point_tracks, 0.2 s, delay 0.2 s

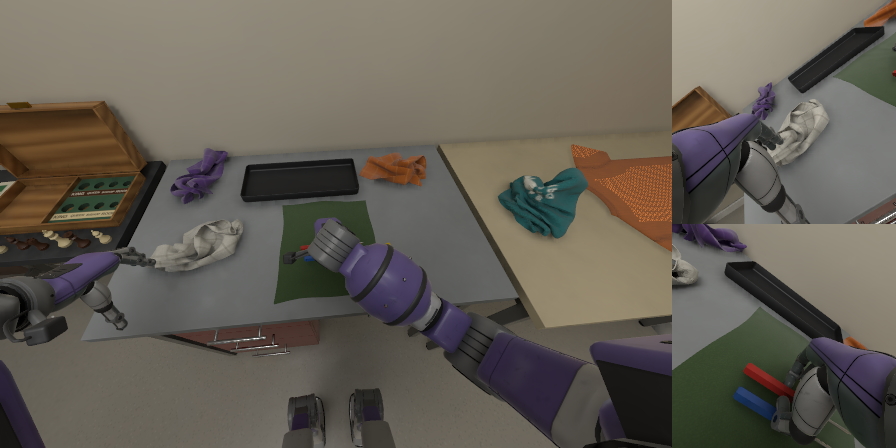R -29 65 600, 0 58 82, -10 -81 57, 4, tips 18 33 106, 18 60 108, 6 44 65, -10 42 58. L -379 125 421, 0 57 82, 9 82 -57, 96, tips 15 12 123, 21 -106 124, 4 -106 125, -13 -107 122. Base. Head -5 55. Camera 1341, 0 -57 -82
0: (322.0, 221.1, 0.502)
1: (324.4, 251.2, 0.593)
2: (323.7, 243.3, 0.607)
3: (0.018, 0.033, 0.106)
4: (0.018, 0.060, 0.108)
5: (0.006, 0.044, 0.065)
6: (-0.010, 0.042, 0.058)
10: (72.2, 261.7, 0.323)
11: (119.3, 322.3, 0.388)
12: (145.9, 261.1, 0.454)
13: (0.015, 0.012, 0.123)
14: (0.021, -0.106, 0.124)
15: (0.004, -0.106, 0.125)
16: (-0.013, -0.107, 0.122)
base: (0.000, 0.000, 0.000)
head: (-0.086, 0.958)

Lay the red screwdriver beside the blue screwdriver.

0: (322.0, 221.1, 0.502)
1: (324.4, 251.3, 0.593)
2: (323.7, 243.2, 0.607)
3: (0.018, 0.032, 0.106)
4: (0.018, 0.061, 0.108)
